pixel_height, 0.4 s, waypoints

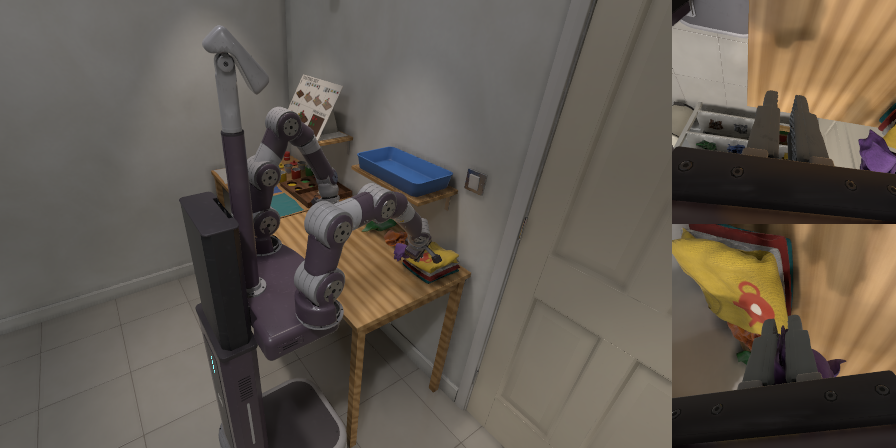R 321 796 1141, 20 83 52, -64 51 -58, 11. L 15 739 1178, 17 95 -26, 83 0 55, 14. Base. Camera 951, 1 50 86, 100 -2 0

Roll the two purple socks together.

R417254163498529517496 L335235212501502500501 B500499500
